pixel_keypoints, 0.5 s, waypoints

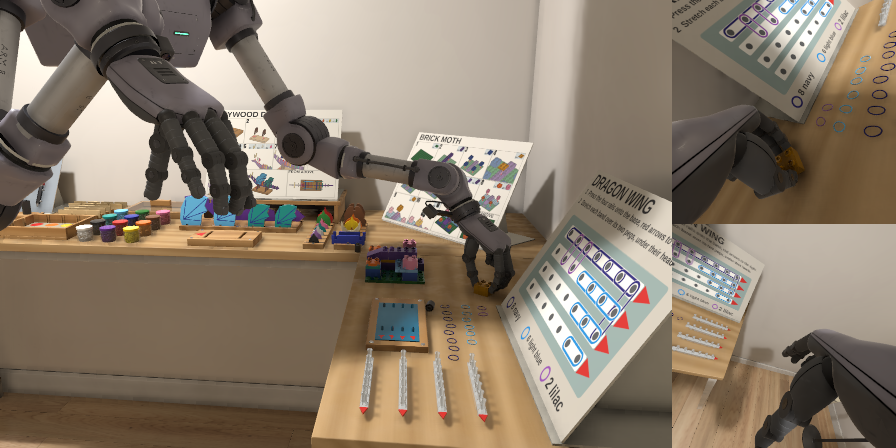R -143 -31 559, 1 97 24, 88 11 -46, 96, tips 15 -12 123, 26 105 124, 5 106 125, -16 106 122, -40 102 103. L 301 121 1116, 1 97 25, -73 -16 66, 25, tips 14 -27 124, 22 -67 125, 5 -67 125, -11 -40 61, -27 -38 55. Base. Camera 414, -1 -97 -25

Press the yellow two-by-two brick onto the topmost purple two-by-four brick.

Rt500500500i500500500m500500500r500500500 L640476508630559502644563513t506462483i498521493m500520491r500499496l500499497 B500500500
